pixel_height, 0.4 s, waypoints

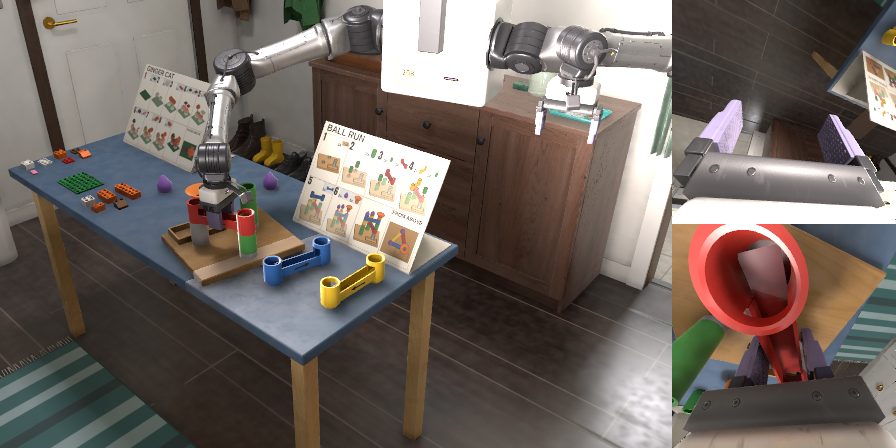R -302 807 1440, 0 100 0, -42 0 -91, 41. L 472 495 1249, 0 100 0, -87 0 49, 94. Base. Camera 915, 0 50 87, 100 1 0

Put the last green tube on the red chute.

R221219109499501500505 L565130420 B500499500
